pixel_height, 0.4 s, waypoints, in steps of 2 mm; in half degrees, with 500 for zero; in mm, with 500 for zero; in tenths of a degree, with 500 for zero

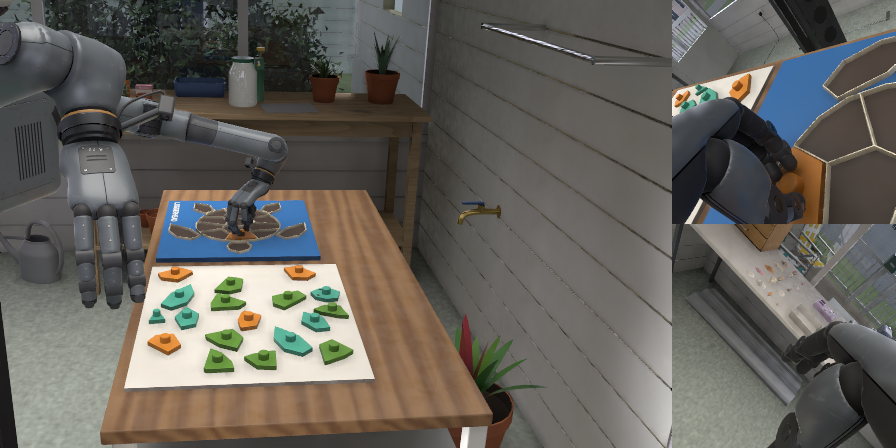R -219 330 722, 0 100 0, 36 0 -93, 96, tips 17 -13 122, 29 106 123, 6 107 125, -18 107 121. L -226 714 1856, -2 100 -2, 60 3 80, 20, tips 17 -28 123, 25 -65 125, 6 -65 124, -13 -42 57. Base. Camera 1560, 2 35 94, 100 -4 0

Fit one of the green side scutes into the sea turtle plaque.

R118267615i500500500r500500500 L243219439500489500517t500508501i501491500m500491500r500502509 B500500500
